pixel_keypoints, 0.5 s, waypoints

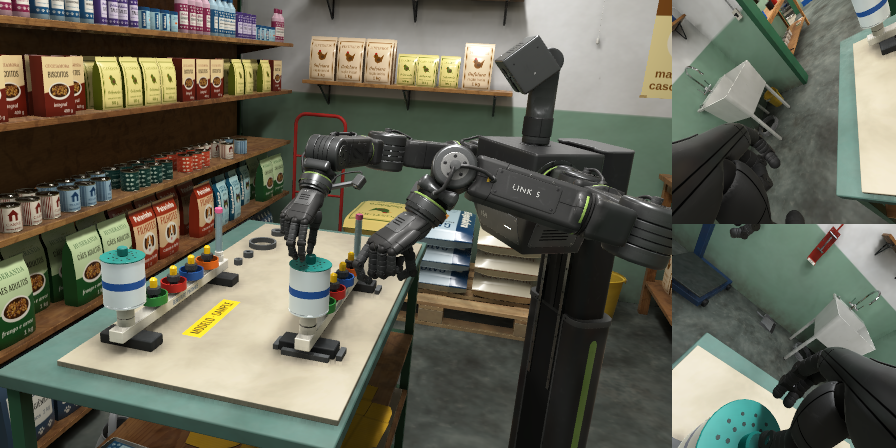R -59 52 1109, -7 96 27, -43 22 -88, 30, tips 12 18 105, 20 61 106, 5 60 106, -8 34 54, -18 33 49. L 75 92 904, -5 96 28, 91 -7 41, 28, tips 13 -11 90, 13 -68 92, 5 -37 62, -9 -34 55, -18 -33 50. Base. Camera 598, 5 -96 -28

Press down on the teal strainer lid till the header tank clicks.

R470458505472545503462554507t500500500i500500500m500500500r500500501l500500500 L553476500563583501533590499t499500500i500500500m500500500r500500500l500500499 B500500500
